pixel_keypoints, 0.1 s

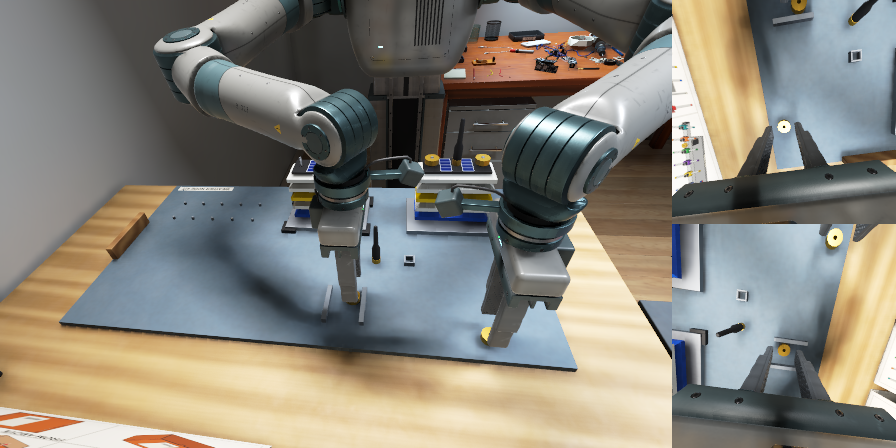R 25 92 551, 9 77 64, -15 64 -75, 40. L 219 135 476, 8 76 64, 15 -65 75, 40. Base. Camera 1344, -9 -76 -64

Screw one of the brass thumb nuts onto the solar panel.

R509512520516574518512617520 L679555501653618500661674500 B500500500
